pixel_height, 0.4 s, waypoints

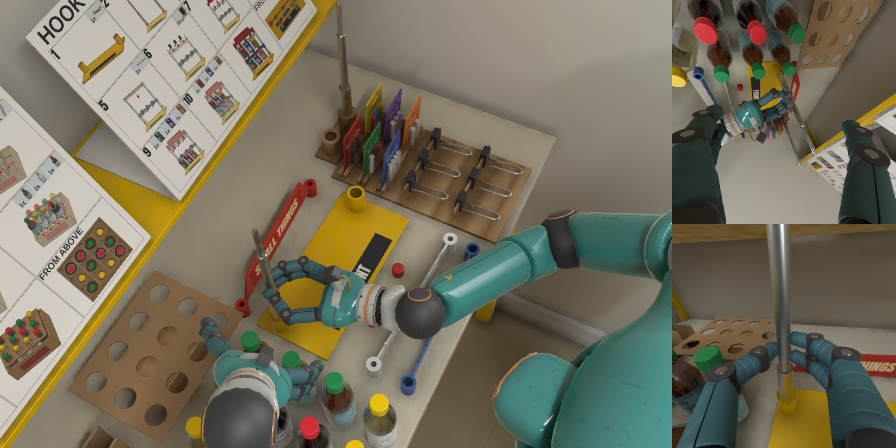R -158 1052 542, -93 21 32, 32 -2 95, 9, tips 0 -13 145, 12 13 147, -12 12 146. L -151 905 376, -6 76 64, -87 -35 34, 126, tips 0 75 145, 12 -74 147, -12 -74 147. Base. Camera 1208, -5 85 53, 100 6 0

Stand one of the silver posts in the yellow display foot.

R275286154498500500512t500493500i500507500m500507500 L259349302500501501500 B500500500
